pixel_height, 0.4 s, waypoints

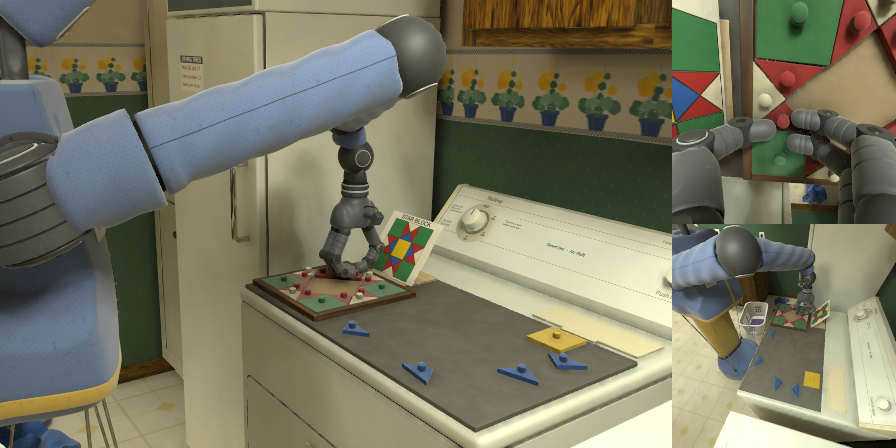R 43 497 1473, -1 100 -1, -81 -1 -59, 13, tips 0 -20 159, 15 17 160, -15 14 159. Base. Camera 523, 0 25 97, 100 -1 0

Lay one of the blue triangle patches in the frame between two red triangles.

R353263049500500500513t500495500i500506500m500508501 B500500500
